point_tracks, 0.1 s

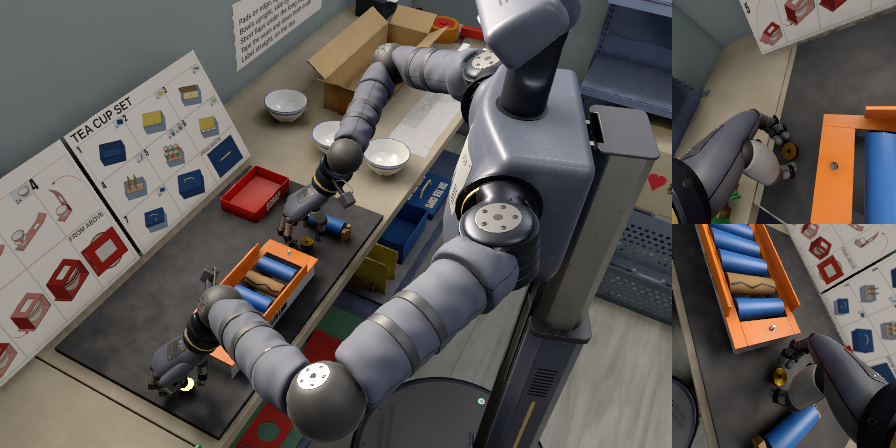R -65 34 1457, 8 71 69, -98 20 -8, 37, tips 14 21 124, 24 73 125, 6 73 125, -10 41 58, -21 40 53. L -267 281 1180, 9 71 69, 98 -20 8, 37, tips 14 -22 124, 24 -74 125, 6 -73 125, -10 -42 57, -22 -41 51. Base. Camera 1055, 3 -74 -68
0: (298.8, 197.8, 1.374)
1: (318.3, 235.8, 1.460)
2: (292.7, 240.9, 1.455)
3: (0.014, 0.021, 0.124)
4: (0.024, 0.073, 0.125)
5: (0.006, 0.073, 0.125)
6: (-0.010, 0.041, 0.058)
7: (-0.021, 0.040, 0.053)
10: (166.8, 341.6, 1.097)
11: (200.7, 378.0, 1.182)
12: (168.8, 385.0, 1.178)
13: (0.014, -0.022, 0.124)
14: (0.024, -0.074, 0.125)
15: (0.006, -0.073, 0.125)
16: (-0.010, -0.042, 0.057)
17: (-0.022, -0.041, 0.051)
base: (0.000, 0.000, 0.000)

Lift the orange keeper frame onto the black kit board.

0: (298.9, 189.0, 1.356)
1: (319.6, 228.9, 1.439)
2: (290.9, 234.1, 1.435)
3: (0.015, 0.018, 0.124)
4: (0.024, 0.076, 0.125)
5: (0.006, 0.076, 0.125)
6: (-0.010, 0.040, 0.062)
7: (-0.021, 0.039, 0.055)
10: (165.2, 330.4, 1.082)
11: (201.3, 367.4, 1.168)
12: (165.6, 374.6, 1.164)
13: (0.015, -0.018, 0.124)
14: (0.024, -0.076, 0.125)
15: (0.006, -0.076, 0.125)
16: (-0.010, -0.040, 0.061)
17: (-0.021, -0.040, 0.057)
